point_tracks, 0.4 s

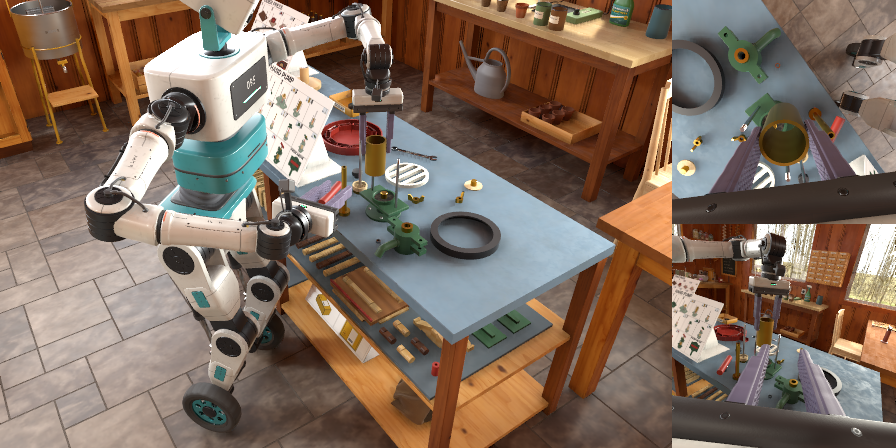R 2 -76 1290, 46 -41 79, 89 26 -38, 40. L 110 -210 1618, 1 81 59, -100 5 -4, 57. Base. Camera 1037, -1 -81 -59
0: (309.2, 210.0, 1.196)
1: (324.0, 185.5, 1.302)
2: (348.1, 192.0, 1.279)
10: (376.0, 106.9, 1.547)
11: (360.8, 147.6, 1.616)
12: (388.6, 146.5, 1.620)
base: (0.000, 0.000, 0.000)

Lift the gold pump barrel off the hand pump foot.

0: (308.9, 209.9, 1.196)
1: (323.9, 185.5, 1.302)
2: (348.0, 192.0, 1.279)
10: (366.1, 126.6, 1.535)
11: (353.0, 166.8, 1.604)
12: (377.4, 165.8, 1.607)
